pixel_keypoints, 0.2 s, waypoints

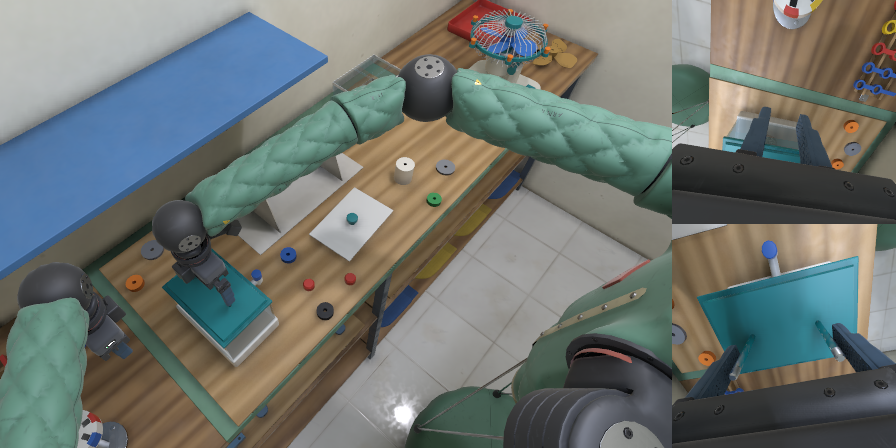R -262 121 913, 1 56 83, 76 54 -37, 110. L -391 215 788, 0 56 83, -76 -54 37, 32. Base. Camera 1021, 0 -57 -82

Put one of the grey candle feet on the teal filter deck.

R356536485 L251638498267652507297701489 B500500500
